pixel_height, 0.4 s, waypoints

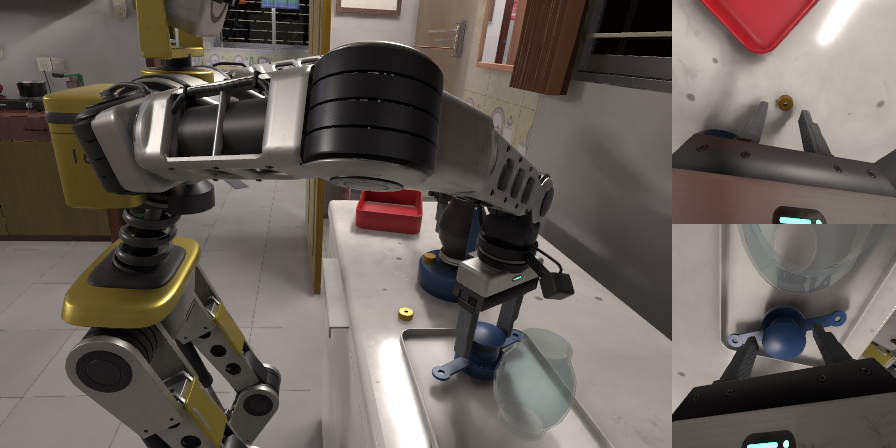R 223 361 467, 0 100 0, -84 0 -54, 76. L 276 368 864, 1 100 0, 92 0 40, 44. Base. Camera 412, 2 40 92, 100 -5 0

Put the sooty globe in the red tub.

R486323073500499500500 L451217067500502500526 B500500500
